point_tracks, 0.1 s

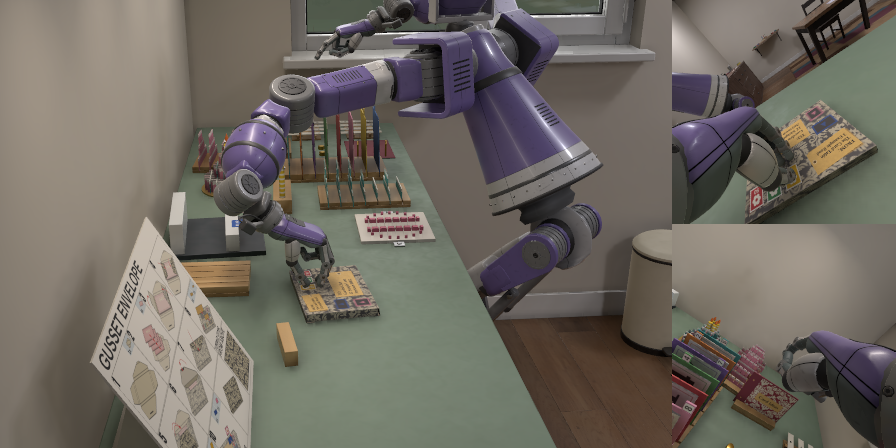R 8 -444 2328, -34 88 33, -94 -29 -19, 0, tips 33 78 94, 28 110 121, 5 40 64, -10 38 59. L -45 105 1600, 14 91 39, -97 20 -12, 10, tips 15 -35 124, 24 -59 126, 6 -59 126, -10 -40 66. Base. Camera 730, -1 -93 -37
0: (352.8, 20.4, 2.288)
1: (341.2, 63.3, 2.329)
2: (334.4, 61.0, 2.326)
3: (0.033, 0.078, 0.094)
4: (0.028, 0.110, 0.121)
5: (0.005, 0.040, 0.064)
6: (-0.010, 0.038, 0.059)
10: (301.6, 220.7, 1.553)
11: (303.9, 280.0, 1.598)
12: (319.1, 276.7, 1.601)
13: (0.015, -0.035, 0.124)
14: (0.024, -0.059, 0.126)
15: (0.006, -0.059, 0.126)
16: (-0.010, -0.040, 0.066)
base: (0.000, 0.000, 0.000)

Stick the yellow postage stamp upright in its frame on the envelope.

0: (352.9, 20.4, 2.288)
1: (341.3, 63.3, 2.329)
2: (334.5, 61.0, 2.325)
3: (0.033, 0.078, 0.095)
4: (0.028, 0.109, 0.122)
10: (301.7, 217.4, 1.552)
11: (303.1, 277.0, 1.597)
12: (320.0, 273.3, 1.601)
13: (0.016, -0.032, 0.125)
14: (0.023, -0.061, 0.126)
15: (0.006, -0.062, 0.126)
